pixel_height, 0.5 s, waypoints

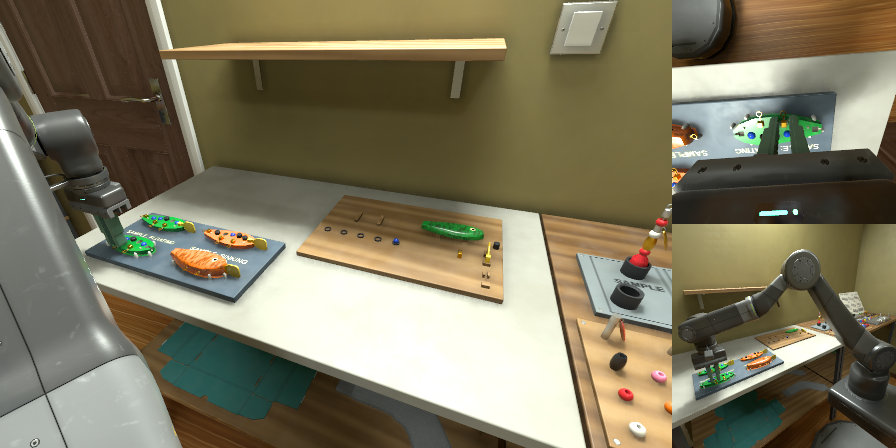R -478 375 571, 0 100 0, -93 0 37, 14. Base. Camera 421, -2 53 85, 100 3 0

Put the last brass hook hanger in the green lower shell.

R178229069500557500506 B500500500
